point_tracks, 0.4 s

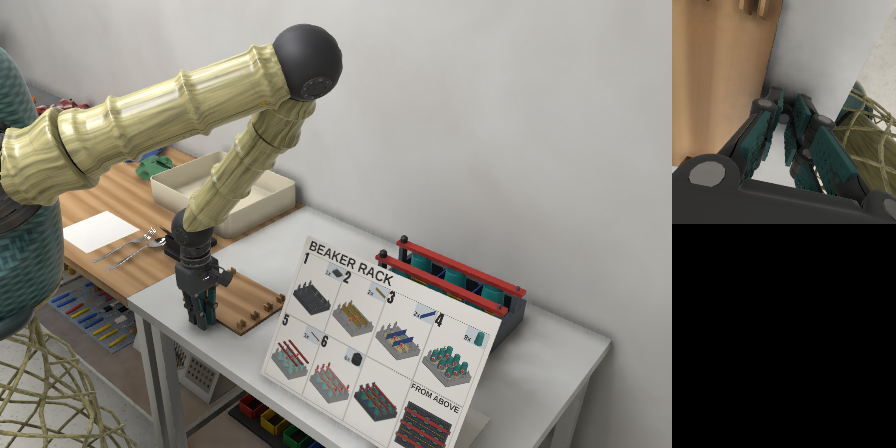R -300 207 1436, -2 87 50, -65 37 -67, 13. Camera 926, 2 -87 -50
0: (196.5, 271.2, 1.376)
1: (207.0, 312.3, 1.447)
2: (195.2, 319.2, 1.424)

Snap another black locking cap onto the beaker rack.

0: (204.8, 252.6, 1.361)
1: (212.7, 296.2, 1.428)
2: (205.6, 300.3, 1.414)
